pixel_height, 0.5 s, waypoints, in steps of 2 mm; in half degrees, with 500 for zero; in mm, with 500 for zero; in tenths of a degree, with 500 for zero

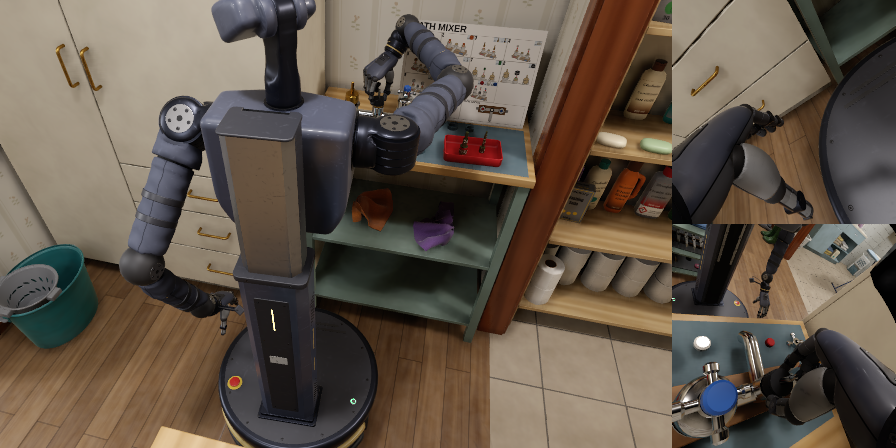R 142 704 1328, -1 100 0, -81 -1 -58, 20, tips 16 22 125, 15 68 126, 6 44 74, -10 41 66, -22 39 59. L -334 1264 901, 0 100 0, -16 0 -99, 96, tips 15 12 123, 21 -106 124, 4 -106 125, -13 -107 122, -28 -104 102. Base. Camera 1673, 1 68 73, 100 -1 0

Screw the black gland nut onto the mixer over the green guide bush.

R378098485499558498483t500520495i503481494m500500494r500500494l501501496 L228315204 B500500500
